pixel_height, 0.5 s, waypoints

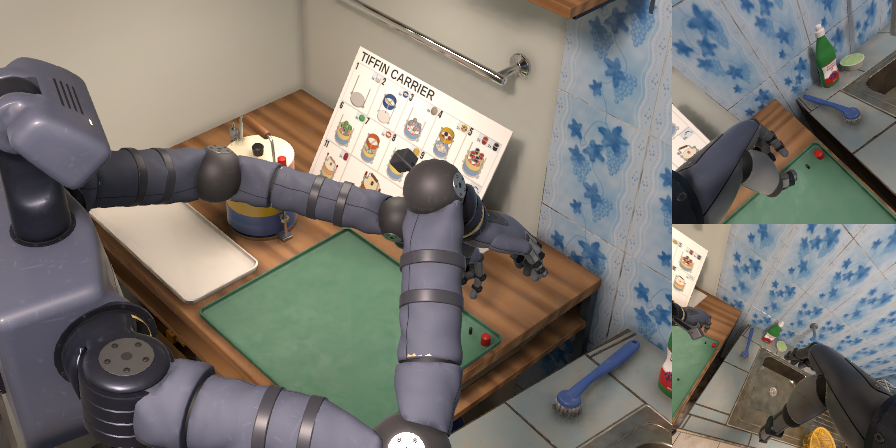R 193 940 1049, 0 100 0, 88 0 47, 96, tips 15 -12 123, 21 106 124, 4 106 125, -13 107 122, -28 104 102. L 210 1247 1343, 11 99 -11, -88 5 -46, 11, tips 15 -28 125, 15 -65 126, 6 -44 74, -10 -40 66, -22 -39 60. Base. Camera 1332, -1 63 78, 100 1 0

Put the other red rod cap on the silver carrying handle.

R486276392 L486319058498494499499t500500499i500500500m499500500r500500501l500500500 B500500500
